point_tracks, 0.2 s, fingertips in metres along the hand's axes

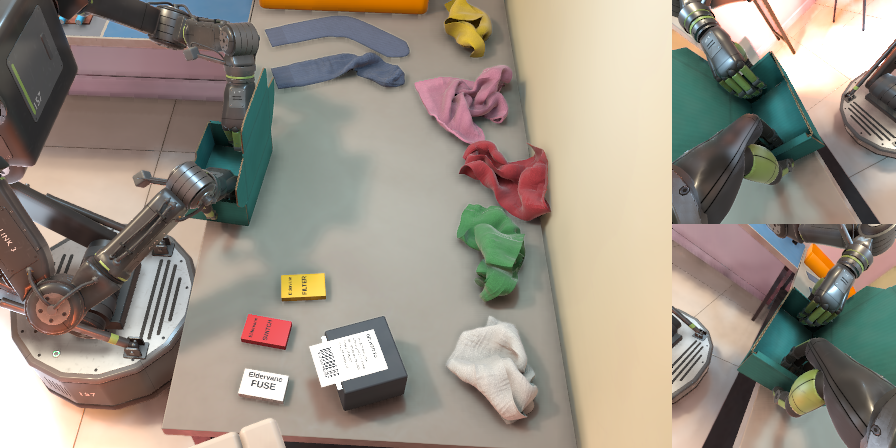R -244 -30 1359, 0 61 79, 19 -78 60, 21, tips 15 32 122, 21 67 123, 4 68 123, -12 69 120, -28 74 110. L -217 -191 1482, 1 49 87, 7 -87 48, 7, tips 15 -39 124, 16 -57 125, 5 -64 123, -13 -61 120, -27 -62 109. Base. Camera 1853, 0 -61 -79
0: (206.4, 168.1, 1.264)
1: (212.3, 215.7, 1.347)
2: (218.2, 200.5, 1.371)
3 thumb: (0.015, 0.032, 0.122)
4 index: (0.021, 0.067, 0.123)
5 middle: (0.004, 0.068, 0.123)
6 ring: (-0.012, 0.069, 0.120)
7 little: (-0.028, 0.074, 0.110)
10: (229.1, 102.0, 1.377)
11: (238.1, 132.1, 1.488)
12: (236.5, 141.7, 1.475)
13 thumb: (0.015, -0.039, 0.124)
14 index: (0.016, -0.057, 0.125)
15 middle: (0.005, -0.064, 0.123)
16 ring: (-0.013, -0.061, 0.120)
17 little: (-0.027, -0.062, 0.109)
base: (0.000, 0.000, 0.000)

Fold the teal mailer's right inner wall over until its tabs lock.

0: (206.0, 169.0, 1.268)
1: (213.1, 212.9, 1.356)
2: (216.5, 204.0, 1.370)
3 thumb: (0.019, 0.059, 0.111)
4 index: (0.020, 0.052, 0.119)
5 middle: (0.004, 0.061, 0.122)
6 ring: (-0.012, 0.066, 0.120)
7 little: (-0.028, 0.069, 0.110)
10: (229.1, 104.1, 1.378)
11: (237.7, 135.2, 1.488)
12: (236.5, 142.5, 1.478)
13 thumb: (0.023, -0.070, 0.108)
14 index: (0.020, -0.037, 0.116)
15 middle: (0.005, -0.063, 0.123)
16 ring: (-0.012, -0.059, 0.120)
